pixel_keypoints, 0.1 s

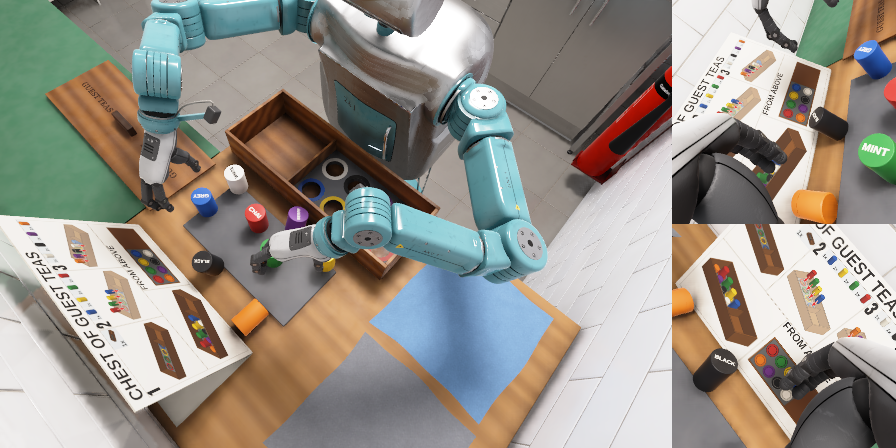R -306 -75 748, 6 34 94, -49 83 -26, 80, tips 15 1 125, 21 95 126, 4 97 125. L -83 77 699, -12 52 84, 99 5 12, 89, tips 16 5 125, 21 -98 126, 4 -100 125. Base. Camera 844, 3 -43 -90

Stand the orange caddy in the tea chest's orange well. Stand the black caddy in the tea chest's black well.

R314417498359431497333488501t500500499i500500499m500498500 L450518508475572501423560510t500489501i500507501m500503500
